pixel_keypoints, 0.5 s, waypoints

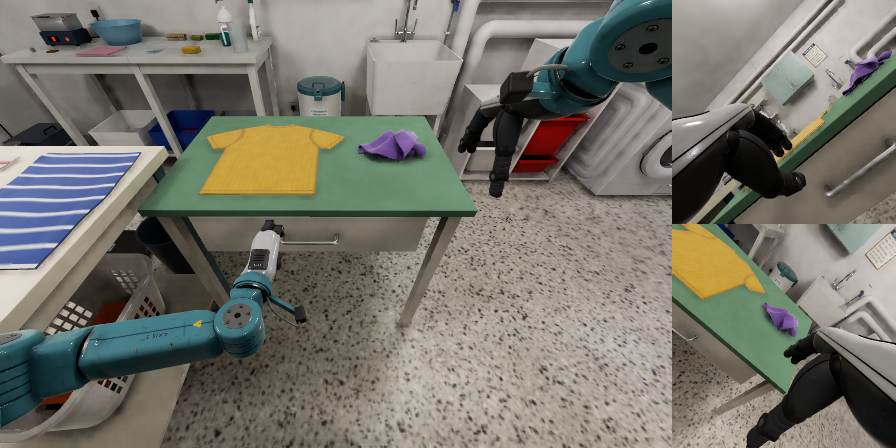R 223 -91 397, 0 70 72, 0 -72 70, 96, tips 15 -12 123, 21 106 124, 4 106 125. L -131 47 583, 0 -4 100, 0 100 4, 34, tips 15 -22 124, 21 -70 125, 4 -71 125. Base. Head 0 46. Camera 1289, 0 -70 -72

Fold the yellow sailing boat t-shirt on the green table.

R682283501 L459572738466549693466525673t500499500i500499500m500500500 B500500500
